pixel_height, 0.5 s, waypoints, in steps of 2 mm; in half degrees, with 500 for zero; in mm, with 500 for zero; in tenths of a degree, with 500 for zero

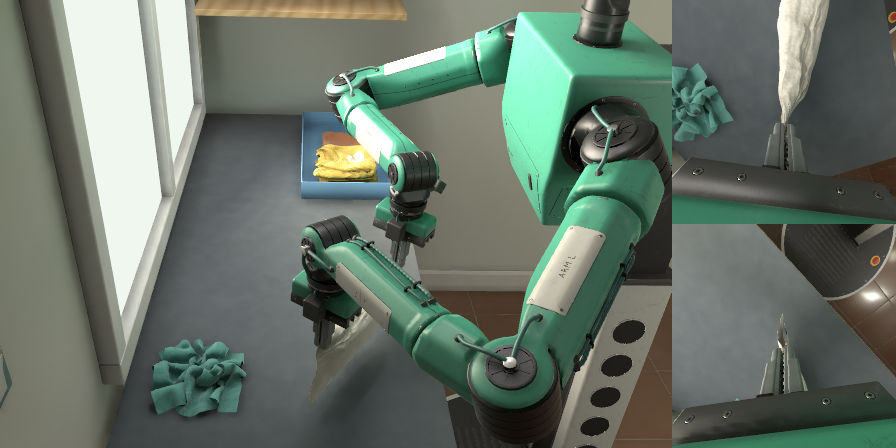R 151 812 1095, -5 100 4, 83 6 -56, 2. L 6 815 868, -4 100 3, 83 5 -55, 2. Base. Camera 1782, 2 55 83, 100 -3 0

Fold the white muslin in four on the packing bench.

R415258485503539502502 L307311483502539503498 B500500500
